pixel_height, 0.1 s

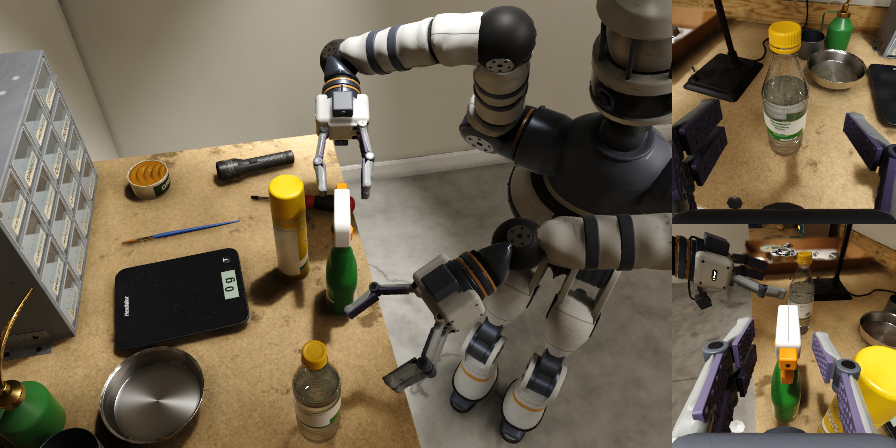R 10 583 608, 2 33 -94, -100 0 -2, 52. L 44 641 364, -82 41 -40, -44 0 90, 104. Camera 811, 0 74 67, 100 0 0

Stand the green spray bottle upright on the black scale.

R343199216500499500500 L371345170500500500500
